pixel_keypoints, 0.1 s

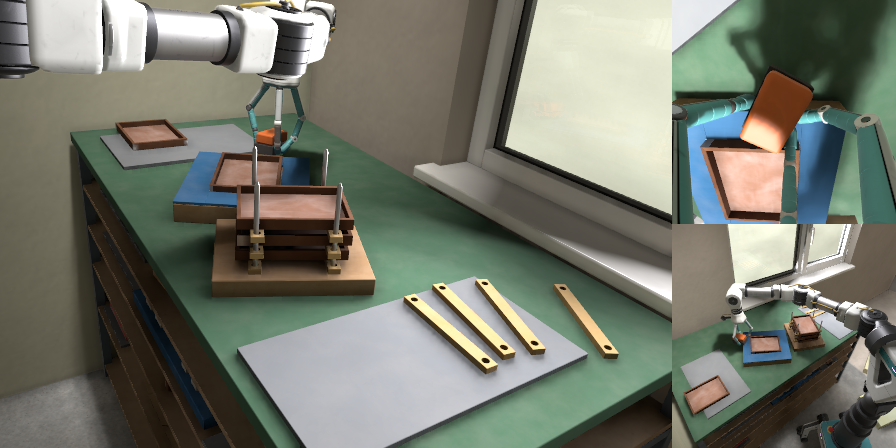R -140 -169 1296, -13 92 37, 88 28 -38, 38, tips 0 -43 198, 10 13 195, -8 14 194. Base. Camera 1290, 8 -89 -44

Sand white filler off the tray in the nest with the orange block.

R424307495413381496428388502t500538491i505477497m494475497 B500500500
